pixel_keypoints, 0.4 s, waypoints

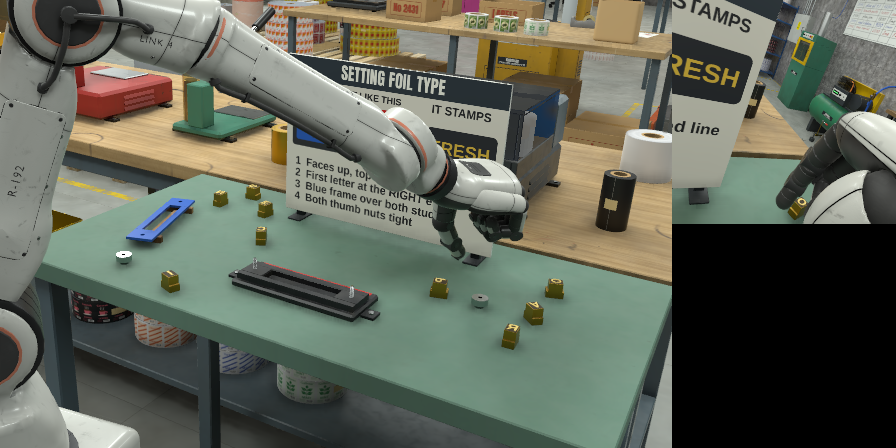R 213 24 1184, 12 71 70, 88 -40 25, 22, tips 21 36 176, 22 97 178, 9 61 104, -14 59 91, -31 57 82. Base. Camera 553, 4 -93 -37

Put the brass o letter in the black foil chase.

R685444491664534497693522493t500501501i500500500m500500502r500499502l501498502 B500500500
